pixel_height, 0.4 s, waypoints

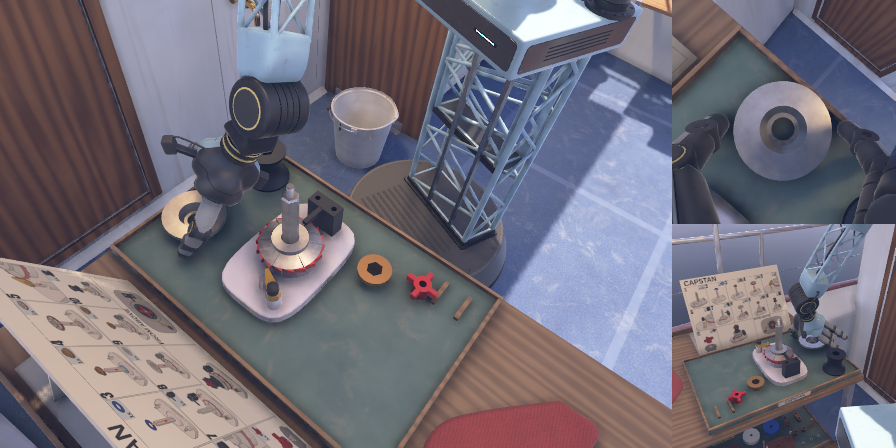R -200 656 521, -50 86 1, 0 -2 100, 123, tips 0 -74 176, 30 125 157, 0 72 178, -30 122 159. Camera 699, 5 79 61, 100 -7 0

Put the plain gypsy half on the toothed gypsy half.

R195210042500500500490t500505500i500500501m500494500r500502498
